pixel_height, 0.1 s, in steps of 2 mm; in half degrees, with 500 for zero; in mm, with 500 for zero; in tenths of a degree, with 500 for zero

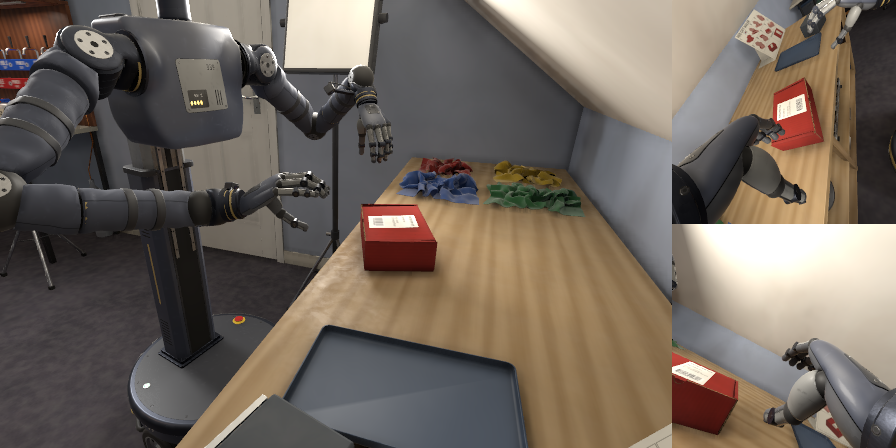R -46 259 705, 88 47 0, 47 -88 -11, 78, tips 15 0 124, 21 93 125, 4 93 125, -13 94 122, -28 95 107. L 91 225 1046, 0 100 0, -31 0 95, 88, tips 15 5 125, 21 -98 125, 4 -98 125, -13 -99 122, -27 -99 105. Base. Camera 1177, 0 39 92, 100 0 0

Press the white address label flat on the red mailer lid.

R311206460500500500500t500500500i500500500m500500500r500500500l500500501 L367153477500500501500t500500500i500500500m500500500r500500500l500500500 B500500500
